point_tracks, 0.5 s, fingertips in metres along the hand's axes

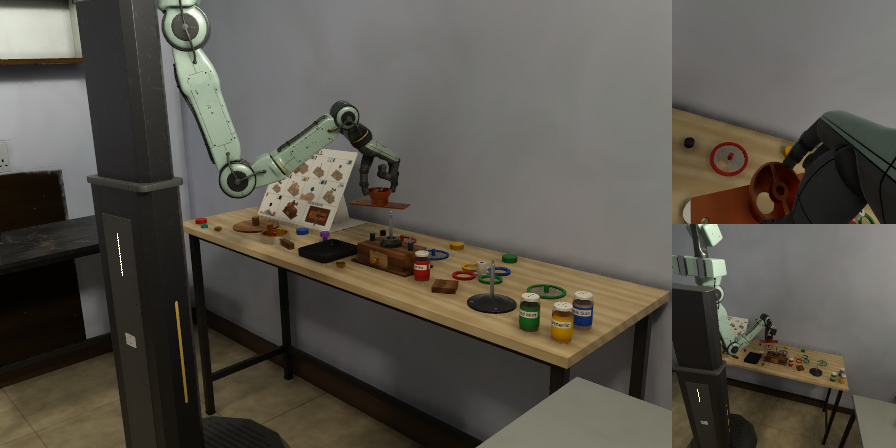R 131 -107 1849, 0 94 35, 94 -12 33, 45, tips 20 12 149, 20 98 150, 8 54 76, -14 52 67. Base. Camera 1391, -3 -97 -25
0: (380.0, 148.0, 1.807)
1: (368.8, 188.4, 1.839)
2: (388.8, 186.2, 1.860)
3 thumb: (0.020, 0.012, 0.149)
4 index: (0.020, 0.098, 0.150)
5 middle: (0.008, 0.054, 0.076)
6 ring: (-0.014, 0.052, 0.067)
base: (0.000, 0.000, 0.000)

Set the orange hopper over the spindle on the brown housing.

0: (388.7, 146.1, 1.711)
1: (380.2, 188.0, 1.753)
2: (397.6, 187.3, 1.753)
3 thumb: (0.021, 0.040, 0.145)
4 index: (0.022, 0.072, 0.146)
6 ring: (-0.013, 0.052, 0.067)
